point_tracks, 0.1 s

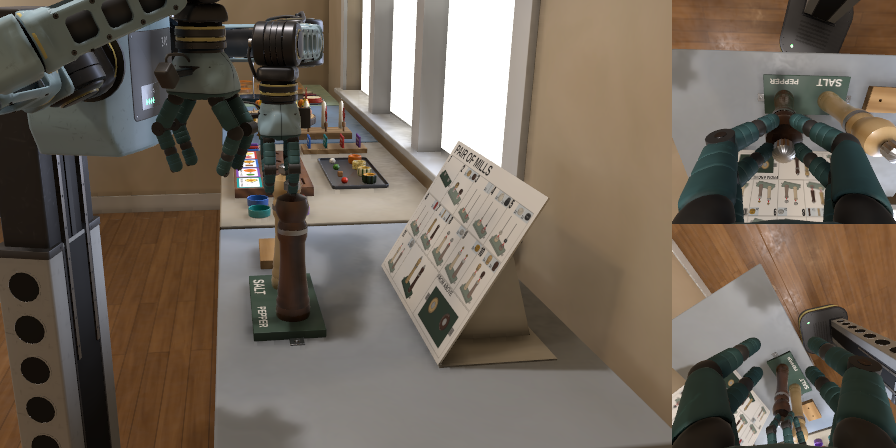R -162 -80 892, -1 95 31, -95 -11 30, 48, tips 18 -32 131, 19 32 131, -19 32 131, -19 -32 131. L -90 -64 1146, -1 95 31, -16 -31 94, 9, tips 19 13 130, 19 -12 129, -19 -18 130, -19 18 131. Base. Camera 542, 1 -95 -31
0: (200.9, 61.2, 0.855)
1: (230.2, 161.1, 0.882)
2: (181.7, 156.7, 0.902)
3: (0.018, -0.032, 0.131)
4: (0.019, 0.032, 0.131)
5: (-0.019, 0.032, 0.131)
6: (-0.019, -0.032, 0.131)
10: (278.0, 109.1, 1.109)
11: (278.5, 181.3, 1.160)
12: (280.1, 186.0, 1.133)
13: (0.019, 0.013, 0.130)
14: (0.019, -0.012, 0.129)
15: (-0.019, -0.018, 0.130)
16: (-0.019, 0.018, 0.131)
base: (0.000, 0.000, 0.000)

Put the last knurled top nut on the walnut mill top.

0: (201.1, 61.2, 0.855)
1: (230.2, 161.2, 0.881)
2: (181.8, 156.8, 0.902)
10: (278.1, 109.4, 1.109)
11: (278.2, 180.3, 1.168)
12: (280.7, 187.6, 1.125)
13: (0.019, 0.022, 0.131)
14: (0.019, -0.022, 0.131)
15: (-0.019, -0.022, 0.130)
16: (-0.019, 0.022, 0.131)
